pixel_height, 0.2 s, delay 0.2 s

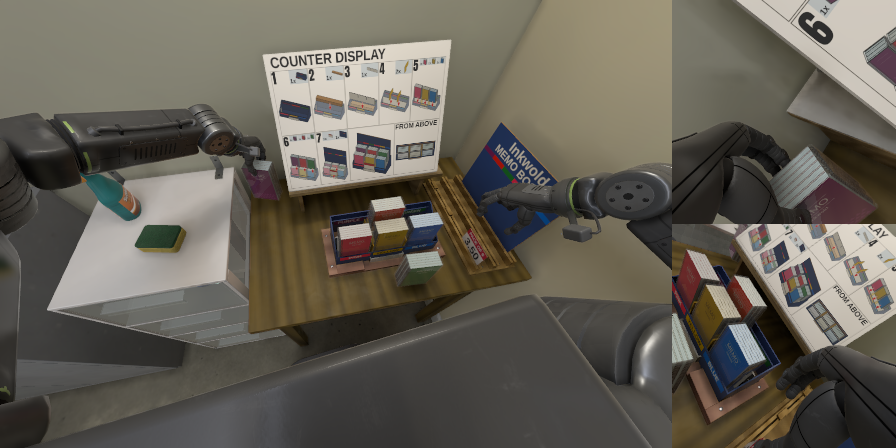R 340 414 278, 0 100 0, -57 0 82, 48, tips 13 9 104, 20 70 106, 5 69 105, -8 34 55, -18 33 50. L -216 454 485, -1 100 -1, -17 -1 -99, 33, tips 13 -15 105, 20 -61 105, 5 -61 105, -8 -34 49, -18 -34 44. Base. Head -15 57. Camera 592, 0 84 54, 100 0 0

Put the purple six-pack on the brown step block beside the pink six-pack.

R495219178500500500499t500500500i500500500m500500500l500500500 L254175196493488504485t500485497i499508498m499508498r500499499l500500500 B500500500 E501500
